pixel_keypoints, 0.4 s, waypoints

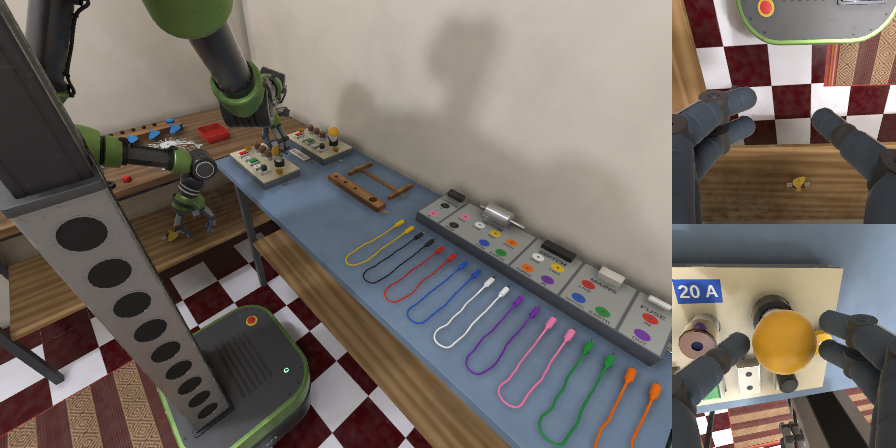R -212 -266 1110, 17 84 51, 71 26 -66, 49, tips 0 -34 145, 12 33 147, -12 33 146. L -449 21 1011, 0 76 65, -84 35 -41, 40, tips 0 29 145, 12 -28 147, -12 -28 146. Base. Camera 1413, 0 -76 -65

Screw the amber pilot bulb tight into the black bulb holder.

R429343479430394476450383521t500500500m500500500 L352464500352514498373502502t500500500i500500500m500500500 B500500500
